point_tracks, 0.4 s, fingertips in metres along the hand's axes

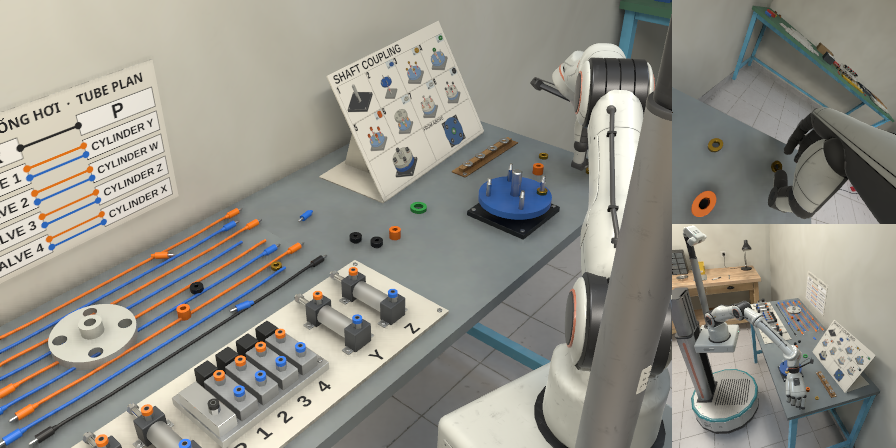R 589 -136 1691, 4 83 56, 80 -36 48, 18, tips 24 39 155, 24 94 156, 9 61 105, -14 57 94, -30 55 84. Base. Camera 880, -4 -83 -56
0: (600.6, 115.9, 1.624)
1: (586.8, 166.3, 1.682)
2: (597.3, 161.1, 1.700)
3 thumb: (0.024, 0.039, 0.155)
4 index: (0.024, 0.094, 0.156)
5 middle: (0.009, 0.061, 0.105)
6 ring: (-0.014, 0.057, 0.094)
7 little: (-0.030, 0.055, 0.084)
base: (0.000, 0.000, 0.000)

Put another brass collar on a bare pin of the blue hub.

0: (598.0, 125.5, 1.641)
1: (584.5, 175.0, 1.699)
2: (594.9, 169.7, 1.717)
5 middle: (0.009, 0.062, 0.105)
